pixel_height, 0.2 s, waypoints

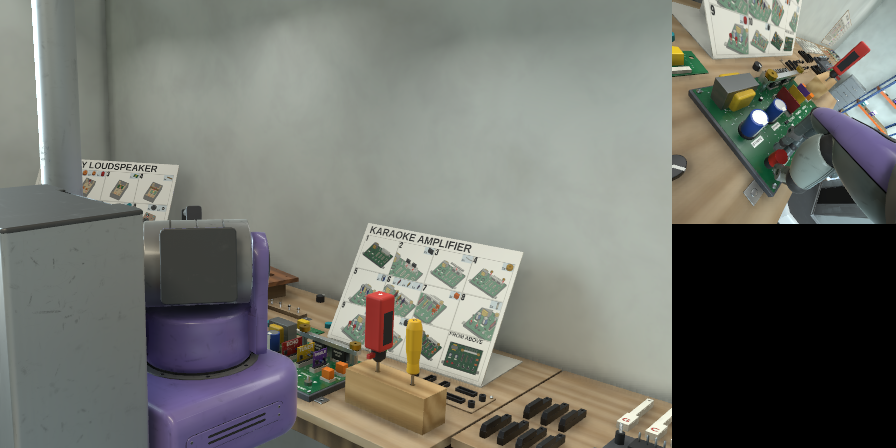R -215 593 1583, 0 100 1, 90 0 -44, 13, tips 10 32 122, 25 59 122, 6 60 123, -8 28 64, -17 31 56. Base. Camera 646, 1 21 98, 100 -3 0

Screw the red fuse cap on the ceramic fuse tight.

R232334054499500501501t501500500i500501500m501500500r499500499l500500501 B500500500
